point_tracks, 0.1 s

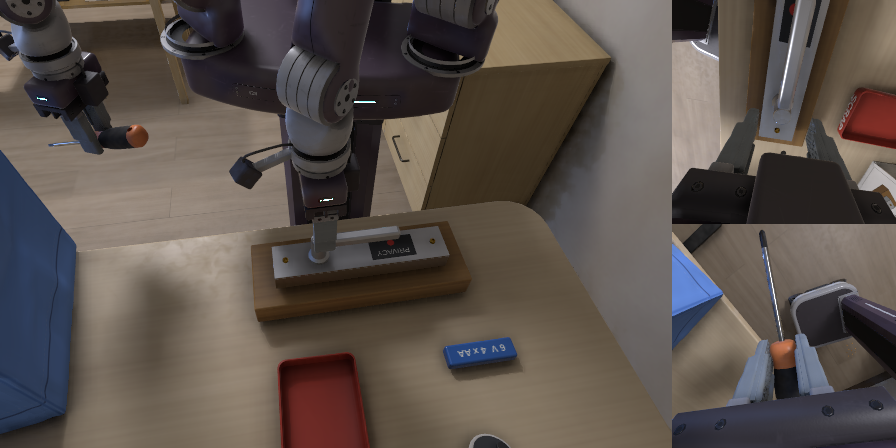R -373 -134 671, -2 61 79, 23 -77 60, 26. L -20 1 592, -1 61 79, 17 78 -60, 54. Base. Camera 621, 2 -62 -79
0: (59.3, 68.6, 0.576)
1: (88.7, 147.0, 0.657)
2: (105.2, 127.9, 0.685)
10: (318.9, 160.7, 0.498)
11: (324.4, 245.6, 0.570)
12: (316.3, 203.8, 0.615)
base: (0.000, 0.000, 0.000)

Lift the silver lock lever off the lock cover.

0: (59.2, 68.5, 0.576)
1: (93.3, 141.4, 0.665)
2: (100.5, 133.1, 0.677)
10: (319.3, 164.1, 0.504)
11: (324.7, 247.7, 0.576)
12: (316.7, 206.1, 0.621)
